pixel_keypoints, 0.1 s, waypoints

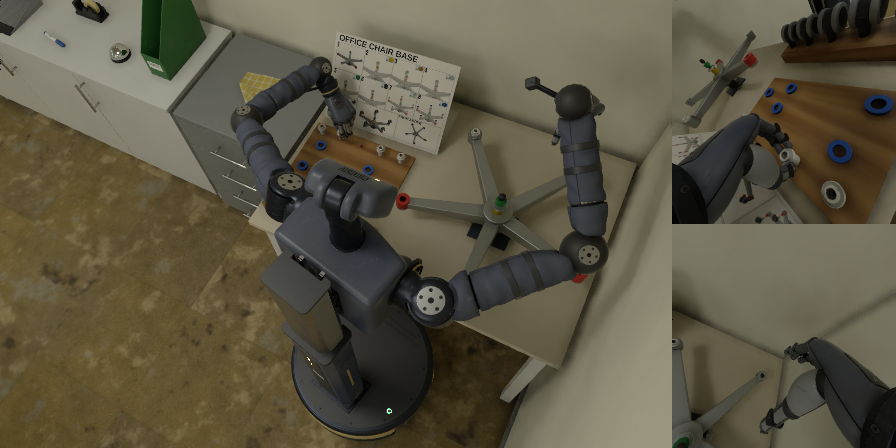R 563 -241 1336, 11 46 88, 65 -70 29, 96, tips 15 -12 123, 21 106 124, 4 106 125, -13 107 122, -28 104 102. L 15 -311 1841, 10 47 88, -54 -72 44, 19, tips 15 -30 124, 24 -64 125, 6 -65 125, -10 -40 61, -21 -39 55. Base. Camera 2300, -11 -46 -88

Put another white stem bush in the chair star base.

R744302500t500500500 L501322491502353490506361493t501485495i499507497m500509497r500500498l501500499 B500500500
